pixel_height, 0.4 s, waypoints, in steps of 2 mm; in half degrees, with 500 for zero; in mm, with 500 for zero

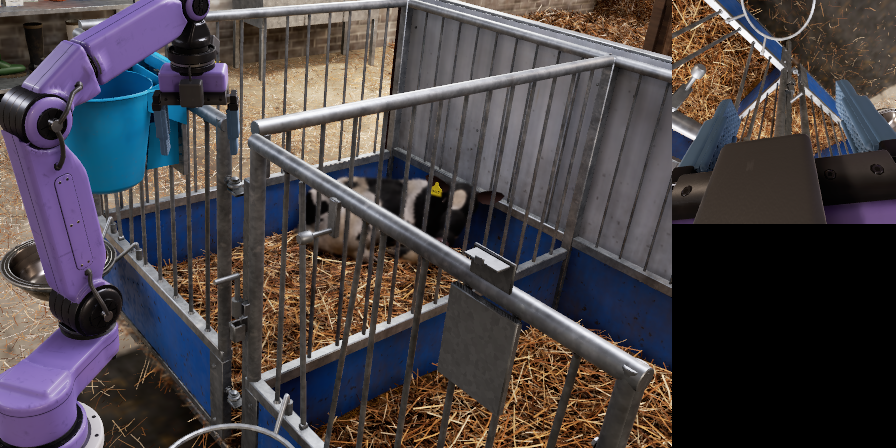R -183 420 1061, 5 100 6, -100 5 -4, 94. Camera 1725, 3 46 89, 100 -7 0

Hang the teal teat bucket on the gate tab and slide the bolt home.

R199147648502493498494
